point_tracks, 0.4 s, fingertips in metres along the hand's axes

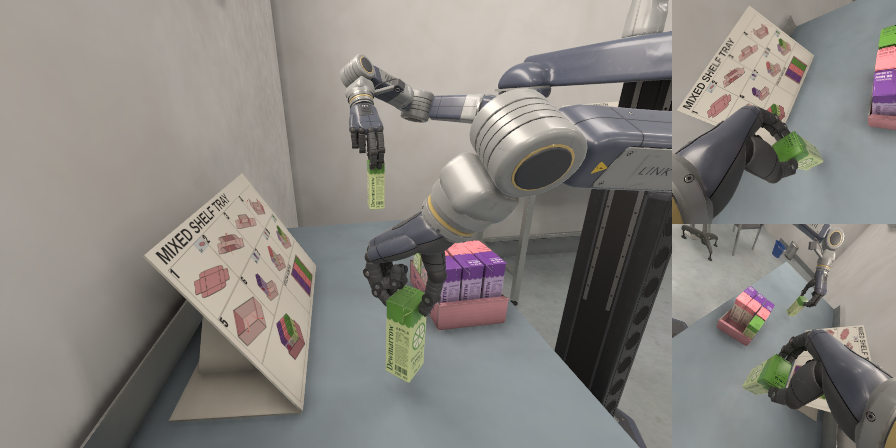R 92 -153 780, 7 93 37, 8 36 -93, 43, tips 16 15 124, 24 73 125, 7 72 126, -11 43 56, -22 42 51. L 92 99 419, 7 93 37, 76 19 -62, 34, tips 15 -21 124, 23 -70 126, 6 -70 126, -10 -40 60, -21 -40 54. Base. Camera 1293, -7 -93 -37
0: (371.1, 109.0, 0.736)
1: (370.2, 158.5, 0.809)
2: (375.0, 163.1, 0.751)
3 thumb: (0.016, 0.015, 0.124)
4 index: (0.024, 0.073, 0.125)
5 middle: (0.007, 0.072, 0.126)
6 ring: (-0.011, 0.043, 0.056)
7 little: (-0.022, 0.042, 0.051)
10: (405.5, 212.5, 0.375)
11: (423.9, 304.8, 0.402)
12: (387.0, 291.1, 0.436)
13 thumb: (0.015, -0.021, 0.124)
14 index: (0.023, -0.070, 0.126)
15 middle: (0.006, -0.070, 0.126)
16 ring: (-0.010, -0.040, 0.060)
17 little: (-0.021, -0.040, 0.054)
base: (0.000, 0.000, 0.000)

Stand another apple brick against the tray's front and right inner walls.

0: (371.7, 108.4, 0.736)
1: (371.3, 158.5, 0.802)
2: (374.9, 162.0, 0.758)
3 thumb: (0.017, 0.028, 0.123)
4 index: (0.023, 0.067, 0.125)
5 middle: (0.006, 0.066, 0.124)
7 little: (-0.021, 0.041, 0.052)
10: (431.7, 128.1, 0.409)
11: (442.8, 216.8, 0.444)
12: (414.6, 213.9, 0.462)
13 thumb: (0.015, -0.032, 0.122)
14 index: (0.023, -0.064, 0.125)
15 middle: (0.006, -0.064, 0.124)
16 ring: (-0.010, -0.041, 0.058)
17 little: (-0.021, -0.041, 0.052)
